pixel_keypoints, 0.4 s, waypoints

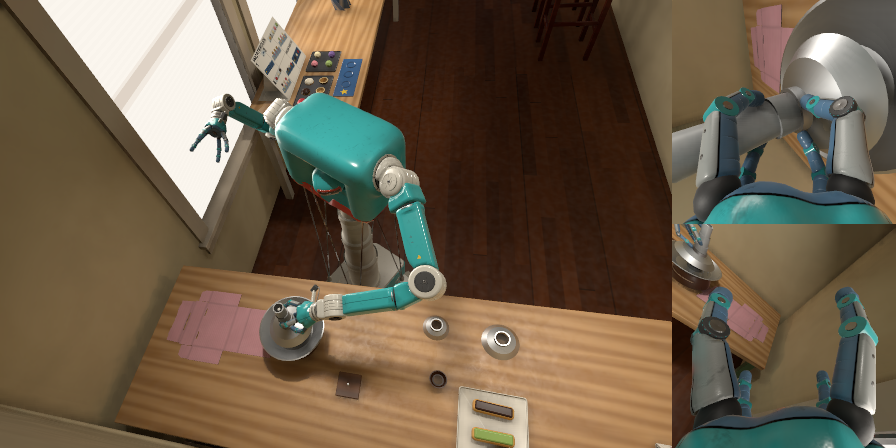R -477 -281 1504, -15 91 -38, -97 -6 24, 126, tips 0 -73 123, 72 0 123, 0 72 123, -72 0 123. L -156 320 1347, -72 32 62, 56 -27 78, 54, tips 0 32 123, 37 0 124, 0 -35 124, -32 0 123. Base. Camera 1456, -15 -55 -82

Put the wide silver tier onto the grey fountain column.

R382349500 L477630499462631504444649493t500513500i513500499m500488499r487500500 B500500500
